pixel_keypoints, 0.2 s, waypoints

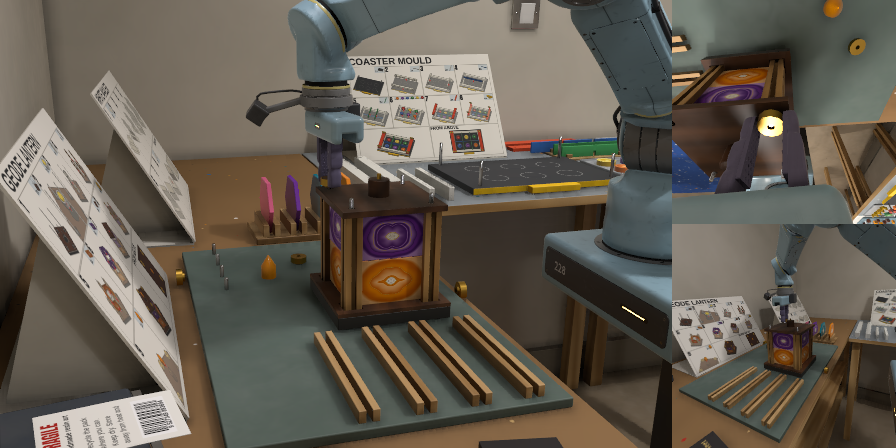R -13 -68 1001, 0 96 28, -38 -26 89, 23. Base. Camera 406, 0 -96 -29

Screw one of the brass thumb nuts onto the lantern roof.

R494291501493426511495422492 B500500500
